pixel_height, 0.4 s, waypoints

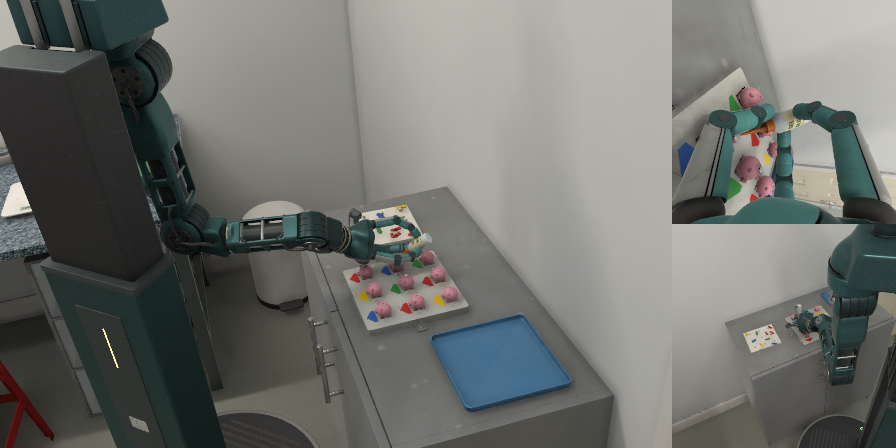R 77 859 1252, 97 22 9, 22 -75 -63, 27, tips 0 -21 152, 18 11 152, -19 11 153. Base. Camera 943, -6 53 84, 99 11 0

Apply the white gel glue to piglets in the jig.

R411239096501501500485t500503498i497500499m506494497 B500500500
